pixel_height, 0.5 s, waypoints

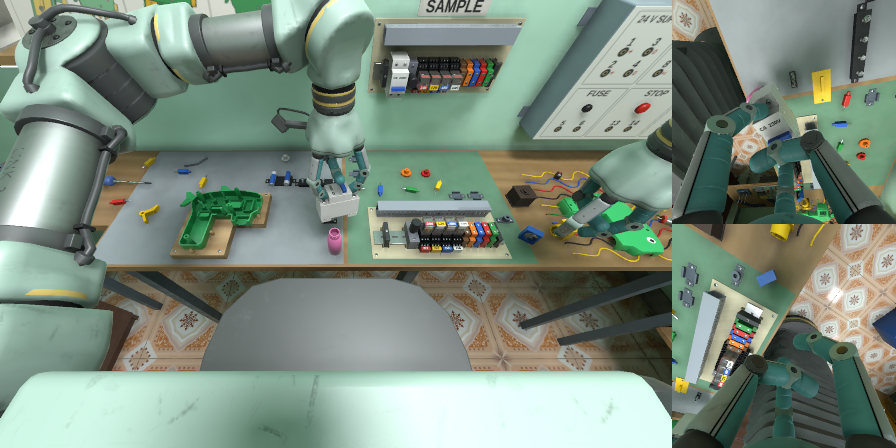R 398 326 229, 0 100 0, 0 0 -100, 30, tips 0 27 106, 18 11 146, -18 10 146. L -1 327 325, 1 100 -5, -31 5 95, 43, tips 0 -27 106, 27 -12 149, -28 -13 149. Base. Head 0 55. Camera 475, 0 82 58, 100 0 0

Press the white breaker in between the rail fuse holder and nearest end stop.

R571224149500500500501t500500499i501500500m500500500 L371185155495608490485t500499499i484503496m515503496 B500500500
